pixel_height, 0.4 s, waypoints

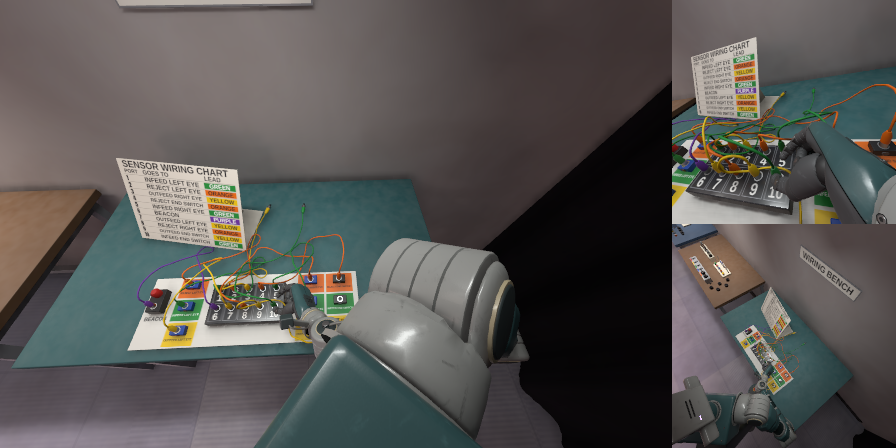R -167 660 191, -76 65 5, 7 1 100, 12, tips 15 28 125, 15 66 126, 6 44 72, -10 40 65, -22 40 58. Base. Head -53 55. Camera 751, 0 82 57, 100 0 0

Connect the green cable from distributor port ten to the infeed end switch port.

R277296156491448507499t501500500i500500500m500500502r500500501l501499502 B500500500 E500499
